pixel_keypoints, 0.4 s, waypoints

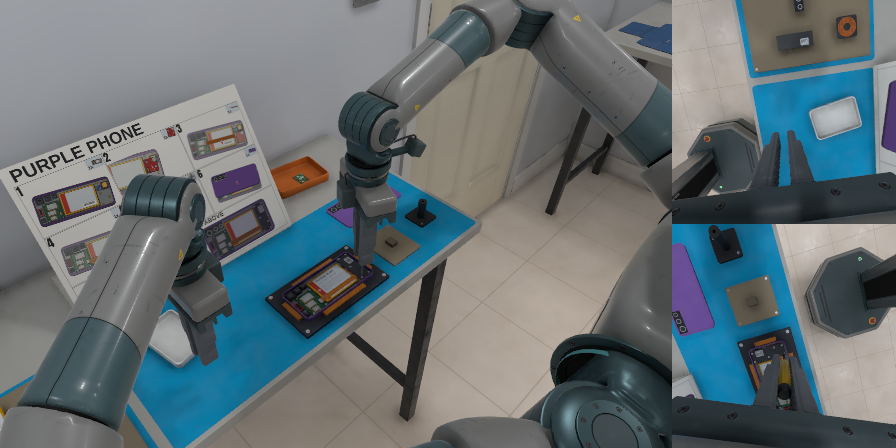R 48 51 881, 0 75 66, 32 63 -71, 14. L -187 178 716, -1 75 66, -69 -48 55, 13. Base. Camera 1545, 0 -75 -66

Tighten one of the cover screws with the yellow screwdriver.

R529467504530542496523551511 L353602500 B500500500
